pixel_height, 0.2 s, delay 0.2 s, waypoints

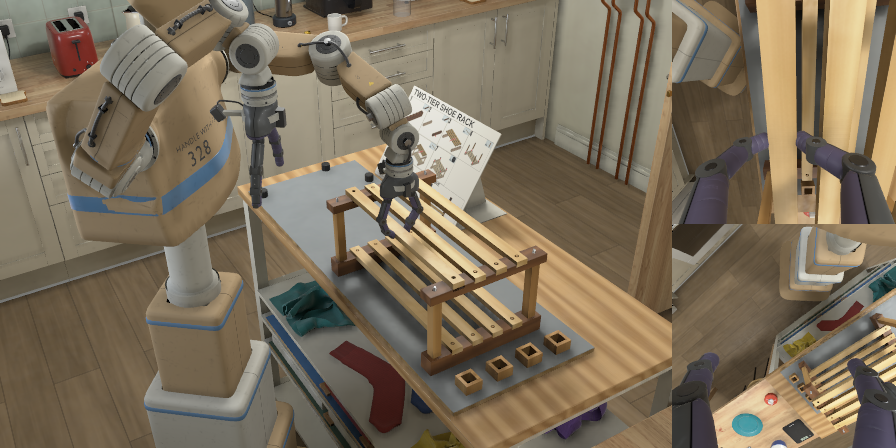R -150 635 1179, 0 100 0, 20 0 98, 126, tips 0 -74 146, 0 74 147. L 98 924 1445, 0 100 0, 88 0 47, 21, tips 0 17 145, 0 -20 146. Base. Camera 1161, -3 53 85, 100 5 0

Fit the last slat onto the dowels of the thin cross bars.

R267177526500500500500i500500500 L401229235500500500486t500469483i500545471 B500500500
